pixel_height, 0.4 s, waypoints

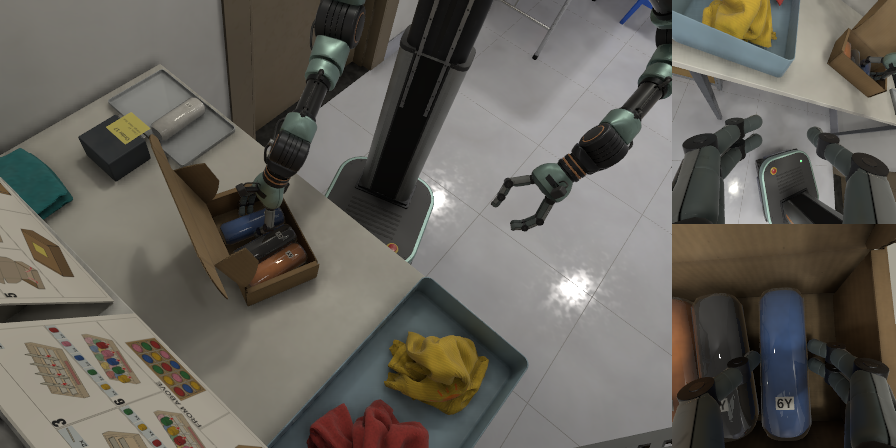R -73 1039 609, -33 92 -21, -48 3 88, 52, tips 0 -35 145, 12 34 146, -12 34 146. L 506 896 588, -60 75 -28, -73 -37 58, 49, tips 0 34 146, 12 -32 147, -12 -32 147. Base. Camera 1080, 11 86 51, 99 -12 0

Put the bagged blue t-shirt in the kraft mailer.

R252216054500500500501t500499501i500499500m500500500 L506211188500500500499t500499500i500500500m500500500 B500500500
